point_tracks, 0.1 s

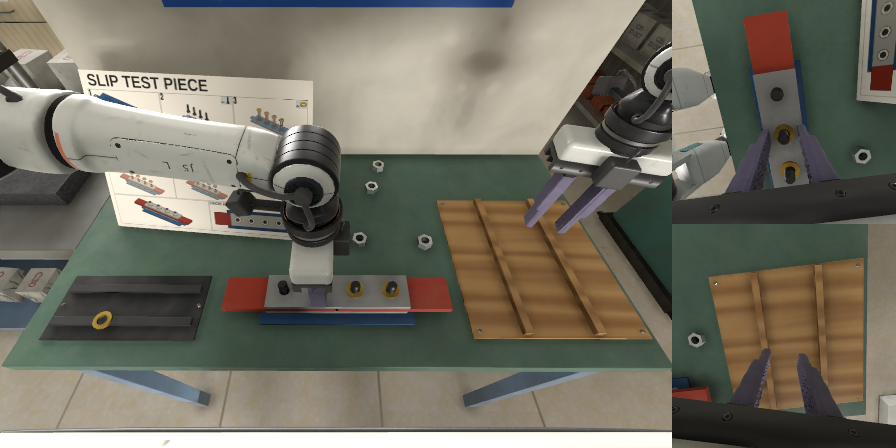R 363 -6 502, 0 61 79, 97 21 -16, 40. L -27 103 483, 0 61 79, 1 -79 61, 40. Base. Head 0 53. Camera 1309, 0 -61 -80
0: (595.7, 166.8, 0.406)
1: (527.6, 216.3, 0.506)
2: (565.1, 223.4, 0.497)
10: (314.5, 245.8, 0.388)
11: (319.1, 269.4, 0.501)
12: (317.7, 302.8, 0.464)
base: (0.000, 0.000, 0.000)
head: (-0.001, 0.919)

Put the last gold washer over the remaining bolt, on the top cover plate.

0: (562.4, 171.4, 0.420)
1: (502.6, 219.3, 0.519)
2: (538.4, 225.1, 0.511)
10: (310.8, 236.2, 0.369)
11: (316.6, 262.8, 0.483)
12: (314.9, 297.0, 0.447)
